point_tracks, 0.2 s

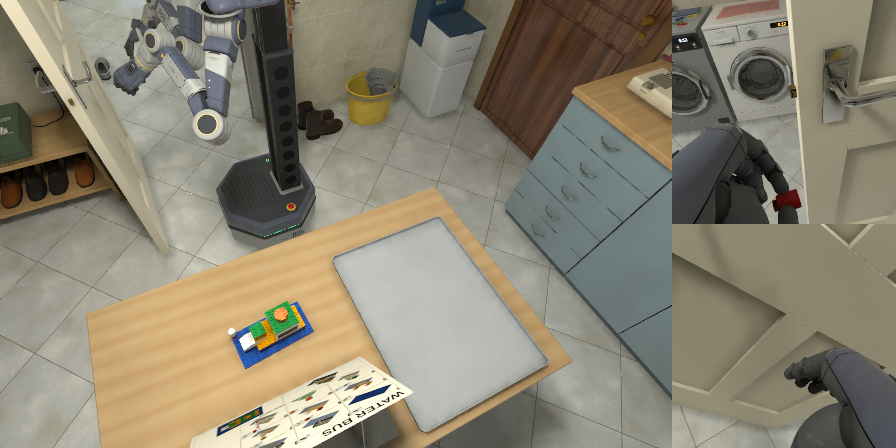R -784 -693 1591, -4 57 82, -98 13 -14, 96, tips 15 -12 123, 21 106 124, 4 106 125, -13 107 122, -28 104 102. L -687 -462 1295, -32 18 93, 80 -47 37, 5, tips 17 -30 107, 18 -55 109, 7 -44 67, -10 -41 60, -21 -40 54. Base. Camera 1845, 4 -57 -82
0: (134.0, 26.5, 1.493)
1: (159.9, 54.3, 1.599)
2: (130.5, 56.2, 1.583)
3: (0.015, -0.012, 0.123)
4: (0.021, 0.106, 0.124)
5: (0.004, 0.106, 0.125)
6: (-0.013, 0.107, 0.122)
7: (-0.028, 0.104, 0.102)
10: (123.8, 65.5, 1.183)
11: (134.4, 84.3, 1.299)
12: (127.0, 86.9, 1.290)
13: (0.017, -0.030, 0.107)
14: (0.018, -0.055, 0.109)
15: (0.007, -0.044, 0.067)
16: (-0.010, -0.041, 0.060)
17: (-0.021, -0.040, 0.054)
base: (0.000, 0.000, 0.000)

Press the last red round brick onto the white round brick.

0: (134.1, 26.2, 1.494)
1: (160.0, 54.1, 1.600)
2: (130.5, 56.0, 1.584)
10: (123.7, 64.9, 1.183)
11: (133.8, 84.0, 1.299)
12: (127.5, 86.2, 1.291)
13: (0.017, -0.032, 0.105)
14: (0.020, -0.051, 0.107)
15: (0.007, -0.044, 0.068)
base: (0.002, 0.007, 0.013)
